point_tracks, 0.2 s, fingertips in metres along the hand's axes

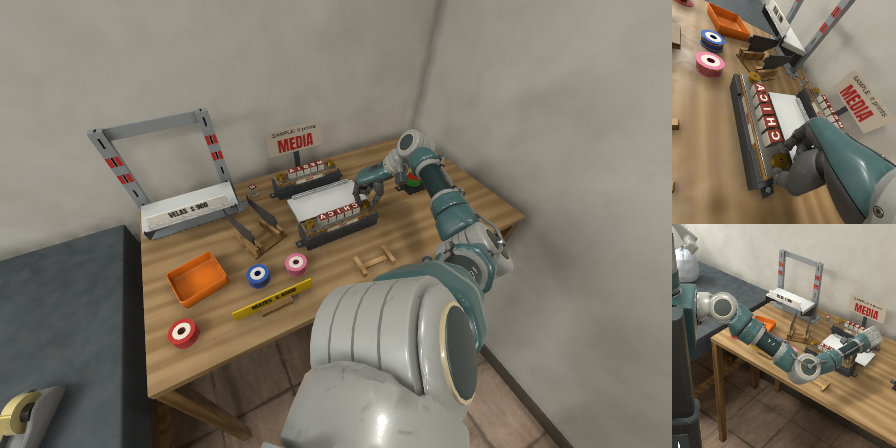R 91 -66 841, -1 69 72, -96 -21 19, 9, tips 15 30 124, 16 64 125, 7 44 69, -10 41 61, -21 40 55. Base. Head -72 47. Camera 1445, 0 -68 -73
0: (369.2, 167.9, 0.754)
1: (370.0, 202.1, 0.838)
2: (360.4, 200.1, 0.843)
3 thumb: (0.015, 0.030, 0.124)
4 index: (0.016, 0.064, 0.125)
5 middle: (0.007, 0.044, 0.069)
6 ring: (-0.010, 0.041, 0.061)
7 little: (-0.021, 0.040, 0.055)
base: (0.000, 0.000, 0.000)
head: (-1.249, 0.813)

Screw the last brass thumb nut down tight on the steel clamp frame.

0: (369.2, 168.1, 0.754)
1: (368.2, 202.6, 0.837)
2: (362.6, 199.9, 0.845)
3 thumb: (0.016, 0.042, 0.120)
4 index: (0.017, 0.053, 0.121)
5 middle: (0.007, 0.044, 0.066)
6 ring: (-0.010, 0.041, 0.058)
7 little: (-0.021, 0.040, 0.054)
head: (-1.247, 0.813)
